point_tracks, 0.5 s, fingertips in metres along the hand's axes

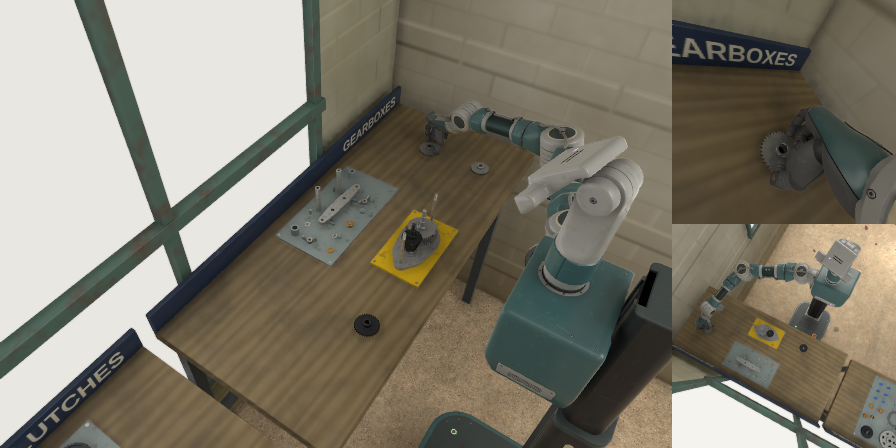R 305 -251 1711, -21 70 69, -18 -72 67, 21, tips 16 22 106, 17 72 107, 7 44 74, -10 40 66, -21 40 59. Base. Camera 1091, 0 -68 -73
0: (441.5, 115.0, 1.628)
1: (430.6, 149.8, 1.697)
2: (426.8, 142.0, 1.725)
3 thumb: (0.016, 0.022, 0.106)
4 index: (0.017, 0.072, 0.107)
5 middle: (0.007, 0.044, 0.074)
6 ring: (-0.010, 0.040, 0.066)
7 little: (-0.021, 0.040, 0.059)
base: (0.000, 0.000, 0.000)

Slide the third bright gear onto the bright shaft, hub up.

0: (441.3, 117.5, 1.634)
1: (430.1, 151.4, 1.705)
2: (427.0, 144.8, 1.728)
3 thumb: (0.017, 0.027, 0.106)
4 index: (0.017, 0.067, 0.107)
5 middle: (0.007, 0.044, 0.073)
6 ring: (-0.010, 0.040, 0.065)
7 little: (-0.021, 0.039, 0.059)
